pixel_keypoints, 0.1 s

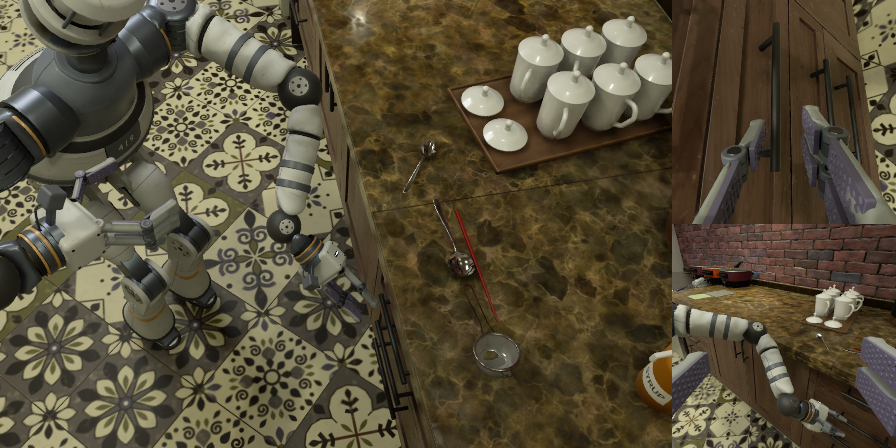R -266 -52 866, 65 -54 54, 76 53 -38, 120. L 55 165 1279, 69 70 21, -68 51 52, 32. Camera 1208, 1 -57 -82

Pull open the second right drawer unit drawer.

L492564501
